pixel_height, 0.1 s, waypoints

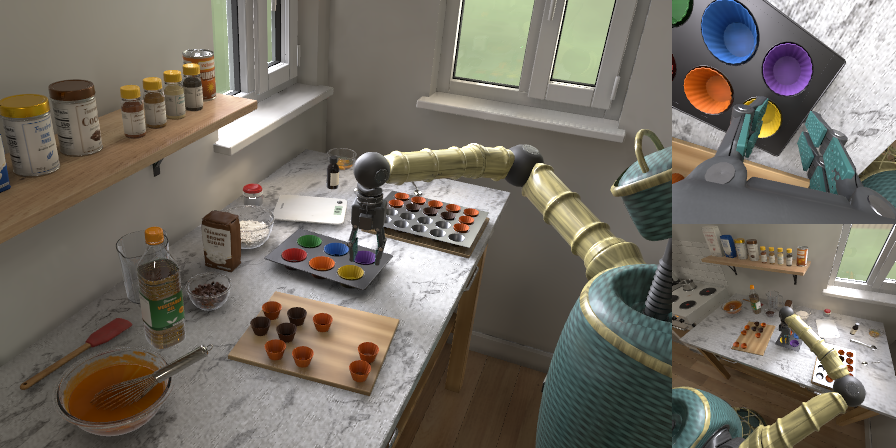R 109 829 1368, 0 100 0, 98 0 -22, 52. Base. Camera 913, 2 48 88, 100 -4 0

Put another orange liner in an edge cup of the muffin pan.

R336263083501502501500 B499500500
